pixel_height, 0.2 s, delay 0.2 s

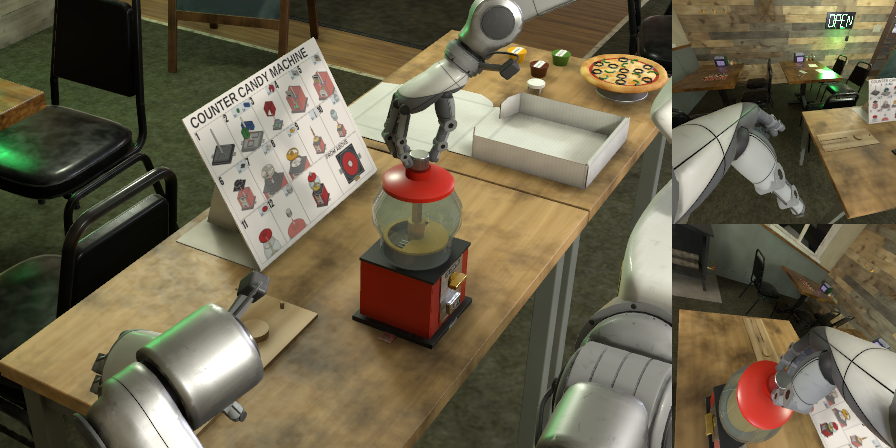R 126 791 1435, -2 100 -4, -98 -3 -21, 27, tips 15 29 134, 25 72 136, 6 71 136, -12 66 131. L -154 700 798, 22 84 50, 91 0 -40, 104, tips 9 10 133, 25 -112 135, 6 -113 135, -11 -113 131. Base. Camera 1092, 0 54 84, 100 0 0

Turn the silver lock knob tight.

R419154301500499500509t499495500i500505500m500505500r500511500 L182386392t500500500m500500500 B500500500
